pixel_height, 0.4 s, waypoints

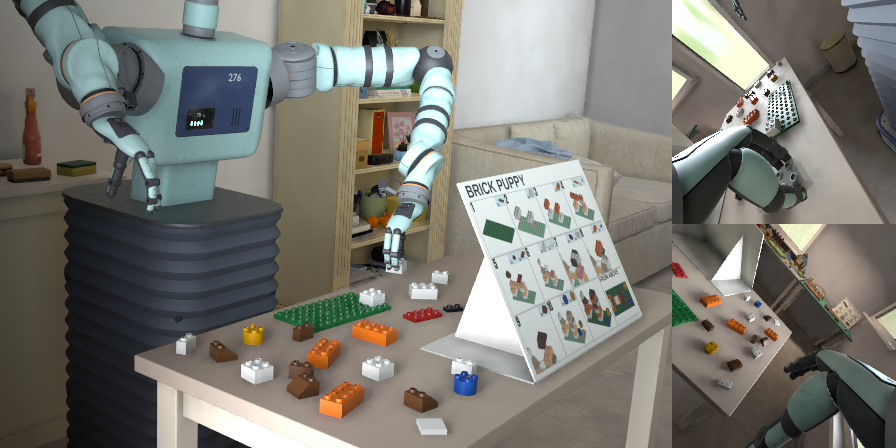R -278 242 1201, -3 100 3, 76 4 -65, 81, tips 13 -10 103, 18 89 104, 3 90 105. L 133 418 1580, 0 100 1, 36 -1 93, 26, tips 13 -19 104, 18 -57 105, 4 -57 105. Base. Camera 467, 1 22 98, 100 -5 0

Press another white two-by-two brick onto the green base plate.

R131197225500500500500 L367263064500531500485t503471490i499519494m500511496 B500500500
